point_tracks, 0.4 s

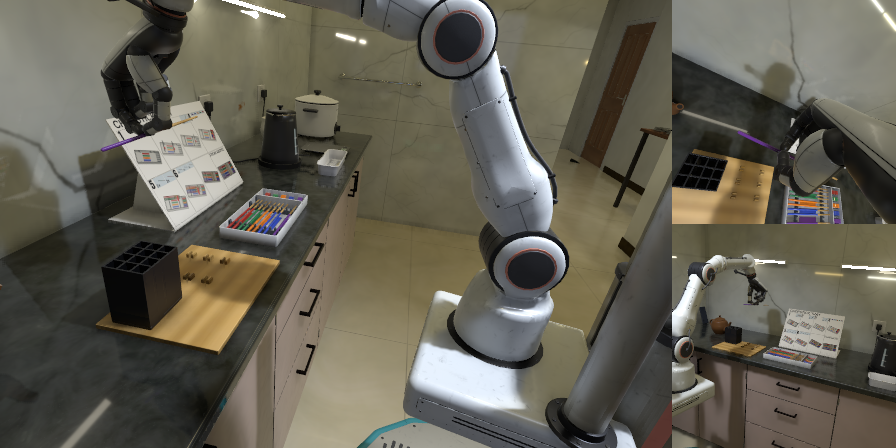R -337 -157 681, 7 93 37, -89 -11 44, 0, tips 24 55 155, 26 75 157, 9 63 92, -14 60 82, -31 58 74. Base. Camera 1309, 9 -90 -42
0: (129.5, 63.5, 0.637)
1: (151.2, 135.9, 0.676)
2: (143.7, 135.8, 0.685)
3: (0.024, 0.055, 0.155)
4: (0.026, 0.075, 0.157)
5: (0.009, 0.063, 0.092)
6: (-0.014, 0.060, 0.082)
7: (-0.031, 0.058, 0.074)
base: (0.000, 0.000, 0.000)

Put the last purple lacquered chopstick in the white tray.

0: (186.6, 63.9, 0.711)
1: (202.9, 129.0, 0.753)
2: (195.0, 129.0, 0.760)
3: (0.025, 0.058, 0.152)
4: (0.028, 0.071, 0.154)
6: (-0.015, 0.061, 0.081)
7: (-0.030, 0.057, 0.075)
